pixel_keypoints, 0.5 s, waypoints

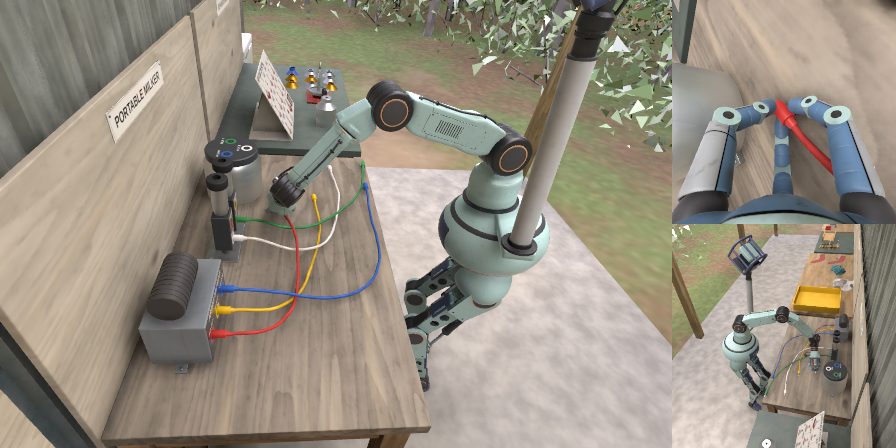R -194 -63 1286, -24 11 96, 14 99 -8, 18, tips 0 -19 148, 16 5 146, -14 4 146. Base. Camera 1607, 8 -78 -63

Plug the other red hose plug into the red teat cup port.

R446451488441458489443466490t500514494i485495493m514495493 B500500500
